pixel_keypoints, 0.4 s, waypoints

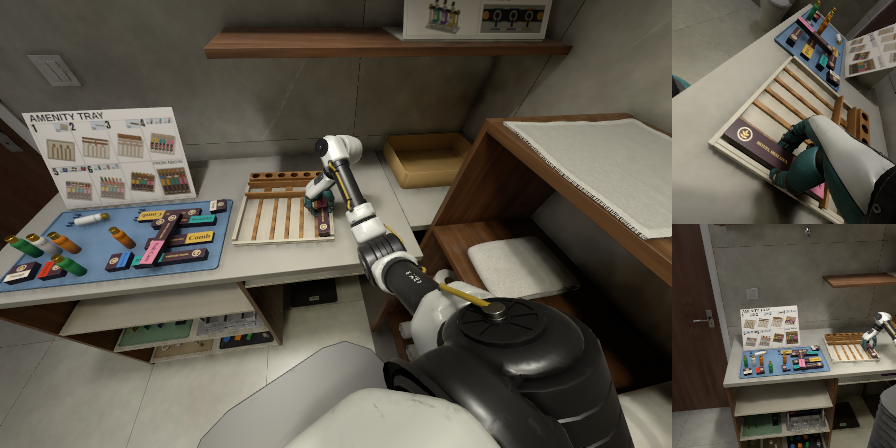R -46 -45 753, 14 66 74, -98 18 2, 32, tips 16 24 125, 22 71 127, 3 71 127, -10 40 66, -22 39 60. Base. Head -32 47. Camera 579, 2 -65 -76

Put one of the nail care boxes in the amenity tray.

R478437501496477500476482501t499488499i501505498m503506498r500500500l500500501 B500500500
